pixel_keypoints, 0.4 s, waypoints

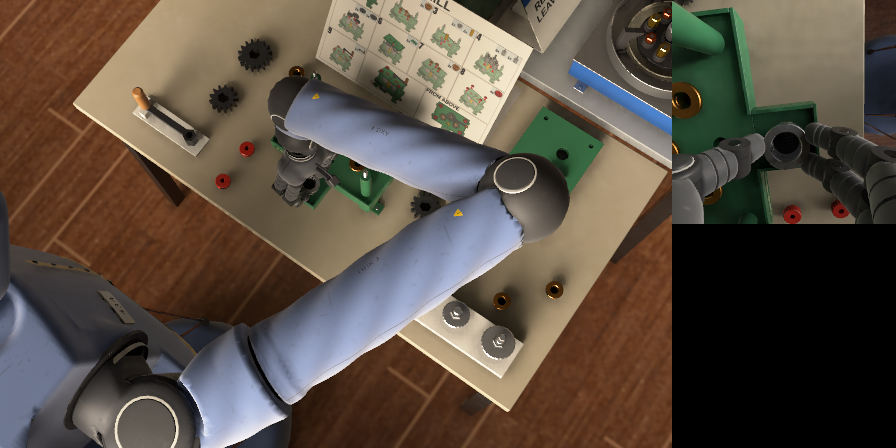R -54 -87 1728, 4 28 96, -72 68 -16, 33, tips 0 -28 176, 15 28 178, -15 27 177. Base. Camera 2509, -5 -27 -96

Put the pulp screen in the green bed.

R469404498480425498466444499t500511497i500490497m500493498 B500501500
